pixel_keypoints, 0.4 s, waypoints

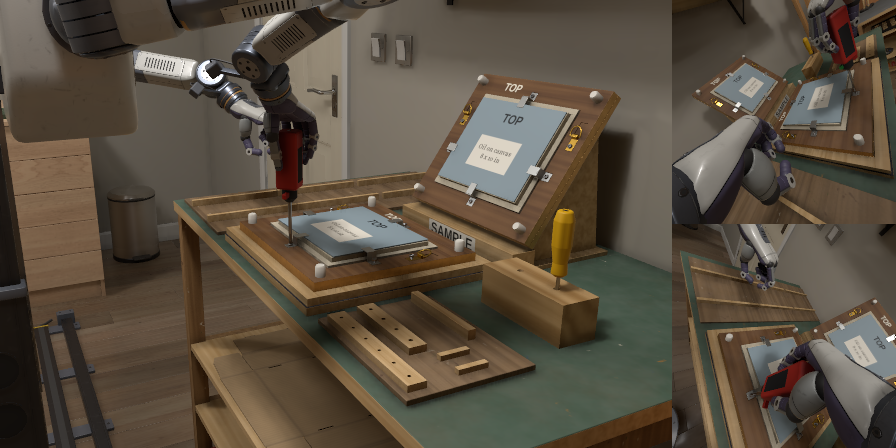R -96 -117 1296, 0 96 27, 40 -25 88, 36, tips 12 21 124, 22 70 125, 4 73 125, -14 75 122, -27 68 110. L -156 -150 1569, 19 97 13, -89 12 43, 5, tips 17 -33 106, 18 -61 108, 6 -43 74, -9 -40 65, -22 -39 59. Base. Camera 493, 0 -95 -30

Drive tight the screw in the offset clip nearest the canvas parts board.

R445303498444405502449399493t519549476i498474491m500484495r501493498l500500500 L419319500423400501435397499t500500499i500501500m500500500r500500500l500500500 B500500500
